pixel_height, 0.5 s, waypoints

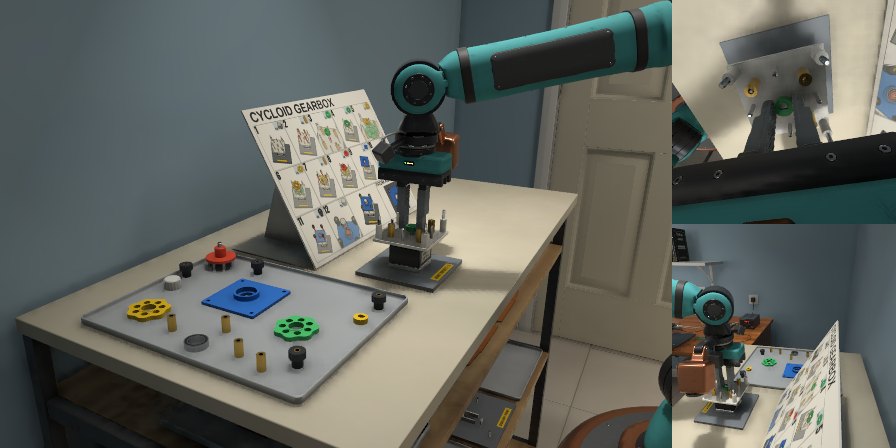R 128 312 927, 0 100 0, -87 0 50, 20. Base. Camera 399, 0 32 95, 100 0 0

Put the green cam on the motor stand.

R411226079500500500480
